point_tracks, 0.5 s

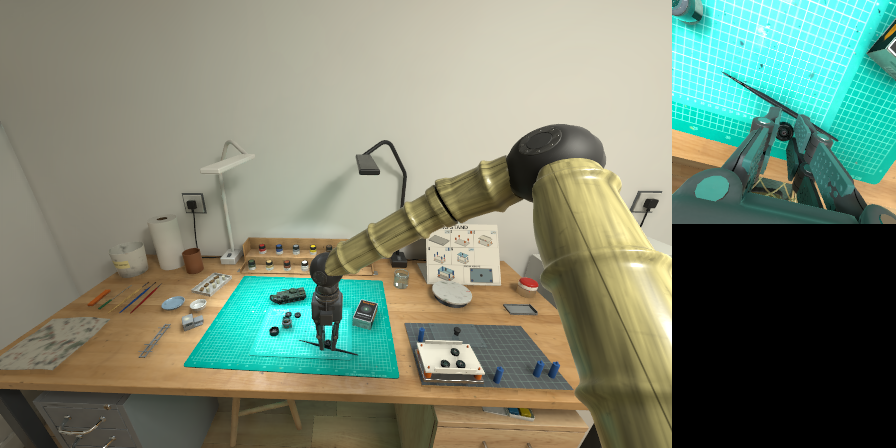R -23 329 748, 0 93 38, 100 1 -3, 19. Base. Camera 646, 0 -93 -38
0: (326.4, 304.0, 0.702)
1: (320.2, 337.9, 0.748)
2: (333.8, 338.2, 0.747)
base: (0.000, 0.000, 0.000)

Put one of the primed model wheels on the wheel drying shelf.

0: (373.3, 302.9, 0.684)
1: (367.8, 337.9, 0.729)
2: (375.0, 338.1, 0.728)
